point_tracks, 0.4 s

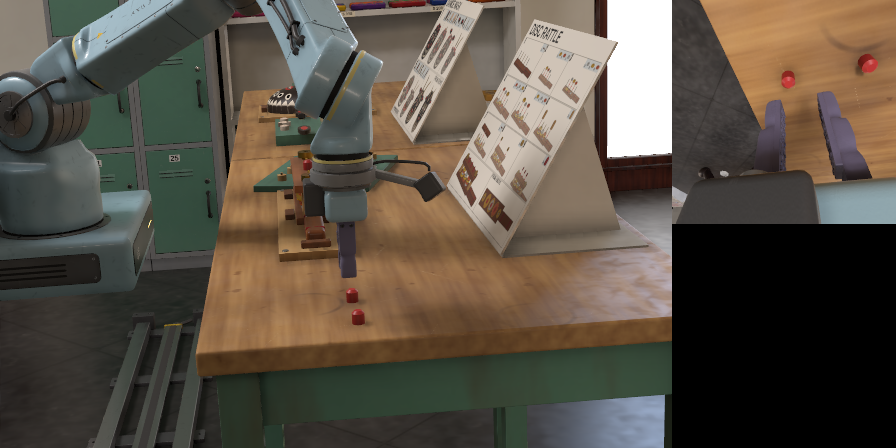R 13 43 1200, 5 97 25, -6 -25 97, 25. Base. Camera 405, -6 -97 -25
0: (341.4, 153.5, 1.169)
1: (348.7, 269.5, 1.178)
2: (345.6, 257.7, 1.221)
base: (0.000, 0.000, 0.000)

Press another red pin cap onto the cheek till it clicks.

0: (343.6, 161.8, 1.167)
1: (351.4, 278.1, 1.175)
2: (348.1, 266.0, 1.218)
